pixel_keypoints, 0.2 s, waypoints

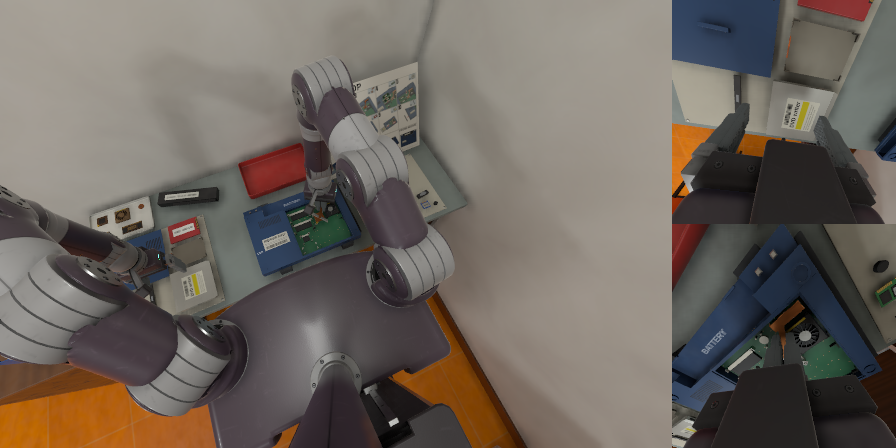R -49 -62 917, -1 41 91, 99 13 -5, 7. L -499 146 778, 1 40 91, 92 -37 16, 94. Base. Camera 873, 0 -40 -91

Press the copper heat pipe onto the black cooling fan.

R483445502482472502488472503 L300557500 B500500500
